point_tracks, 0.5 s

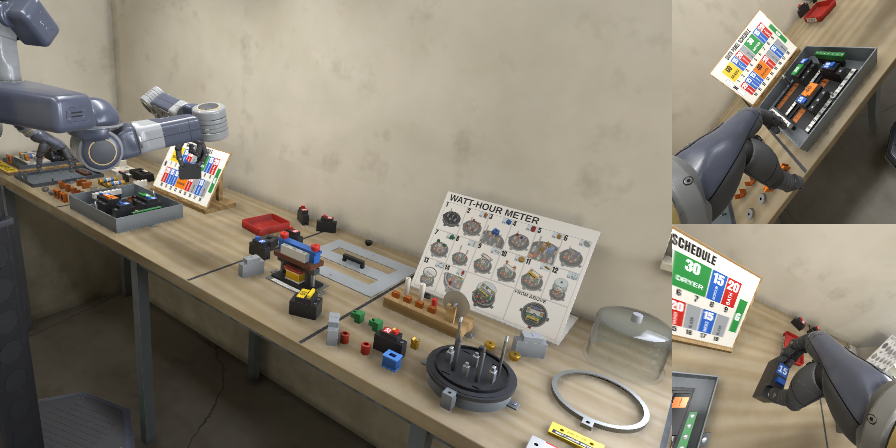R -493 -208 1706, -9 94 34, 86 -10 50, 39, tips 15 17 124, 23 71 125, 6 71 125, -10 42 56, -22 42 51. L -975 -191 1747, -9 94 34, -86 10 -49, 80, tips 14 1 125, 24 -94 126, 6 -94 126, -10 -40 66, -22 -39 60. Base. Camera 658, 9 -94 -34
0: (189.5, 126.3, 1.665)
1: (181.1, 162.0, 1.692)
2: (198.5, 161.4, 1.721)
3: (0.015, 0.017, 0.124)
4: (0.023, 0.071, 0.125)
5: (0.006, 0.071, 0.125)
6: (-0.010, 0.042, 0.056)
7: (-0.022, 0.042, 0.051)
10: (51.2, 133.6, 1.706)
11: (38.2, 168.6, 1.722)
12: (71.0, 167.3, 1.771)
13: (0.014, 0.001, 0.125)
14: (0.024, -0.094, 0.126)
15: (0.006, -0.094, 0.126)
16: (-0.010, -0.040, 0.066)
17: (-0.022, -0.039, 0.060)
base: (0.000, 0.000, 0.000)

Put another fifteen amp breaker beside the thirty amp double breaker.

0: (153.3, 118.8, 1.734)
1: (148.5, 153.5, 1.760)
2: (160.6, 152.5, 1.789)
3: (0.016, 0.039, 0.120)
4: (0.023, 0.062, 0.123)
5: (0.006, 0.059, 0.121)
6: (-0.011, 0.043, 0.056)
10: (51.3, 133.8, 1.706)
11: (38.2, 168.8, 1.723)
12: (71.1, 167.5, 1.772)
13: (0.015, 0.000, 0.125)
14: (0.024, -0.095, 0.126)
15: (0.006, -0.095, 0.126)
17: (-0.021, -0.039, 0.059)
